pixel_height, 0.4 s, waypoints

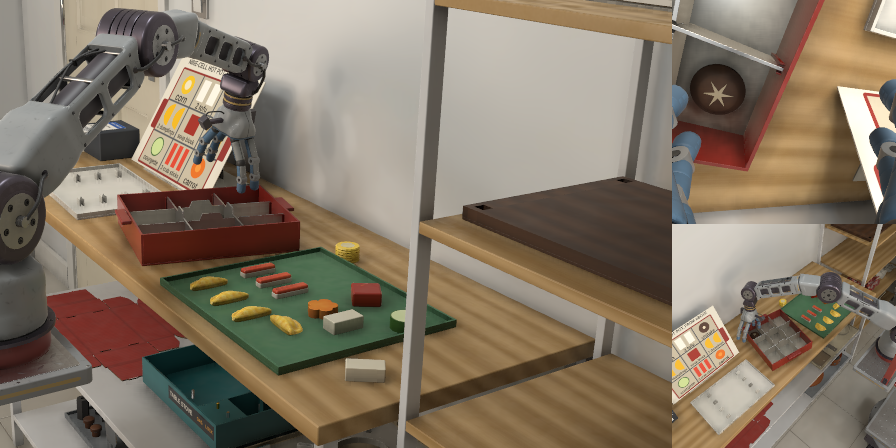R -214 559 2015, -16 98 15, -71 -22 67, 126, tips 18 -72 147, 18 71 147, -18 72 147, -18 -71 147. Base. Camera 657, 1 31 95, 100 -4 0

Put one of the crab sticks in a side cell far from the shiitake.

R232182096496506496471t500515499i500483500m500483500r500517499 B500500500
